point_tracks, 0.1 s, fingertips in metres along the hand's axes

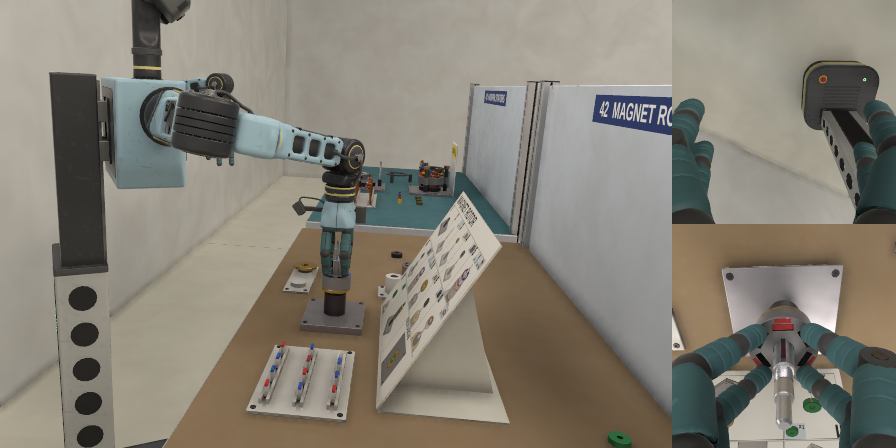R 1 83 1163, -5 97 23, 11 -23 97, 24, tips 18 -20 131, 19 20 131, -19 18 130, -19 -18 131. L -355 -200 1789, -5 97 23, 43 23 -87, 112, tips 19 66 131, 19 -66 131, -19 -66 131, -19 66 131. Base. Camera 1314, 5 -97 -23
0: (338.3, 205.8, 1.135)
1: (334.1, 268.3, 1.142)
2: (336.5, 261.7, 1.184)
3 thumb: (0.018, -0.020, 0.131)
4 index: (0.019, 0.020, 0.131)
5 middle: (-0.019, 0.018, 0.130)
6 ring: (-0.019, -0.018, 0.131)
10: (218.9, 117.8, 1.761)
11: (224.6, 160.6, 1.731)
12: (213.3, 154.8, 1.846)
13 thumb: (0.019, 0.066, 0.131)
14 index: (0.019, -0.066, 0.131)
15 middle: (-0.019, -0.066, 0.131)
16 ring: (-0.019, 0.066, 0.131)
base: (0.000, 0.000, 0.000)

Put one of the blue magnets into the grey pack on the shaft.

0: (339.1, 191.8, 1.128)
1: (334.9, 254.7, 1.135)
2: (337.3, 248.7, 1.178)
4 index: (0.019, 0.021, 0.131)
5 middle: (-0.019, 0.019, 0.131)
6 ring: (-0.019, -0.019, 0.131)
10: (219.0, 117.8, 1.761)
11: (224.7, 160.6, 1.732)
12: (213.4, 154.9, 1.846)
